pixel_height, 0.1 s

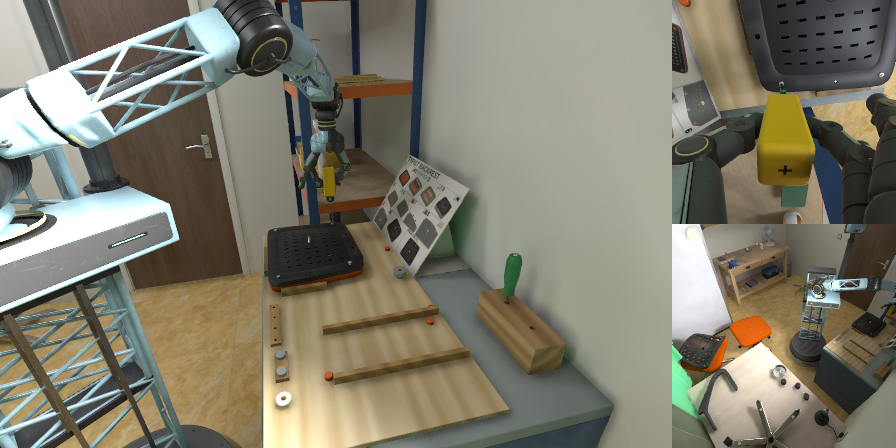R -44 363 1136, -3 100 1, -100 -3 0, 35, tips 0 -31 175, 30 95 176, 0 27 177, -30 95 176. Base. Camera 588, -2 43 90, 100 5 0

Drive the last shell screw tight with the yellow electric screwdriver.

R328176240500501500485t500533487i500501500m500451473r500500500 B500500500
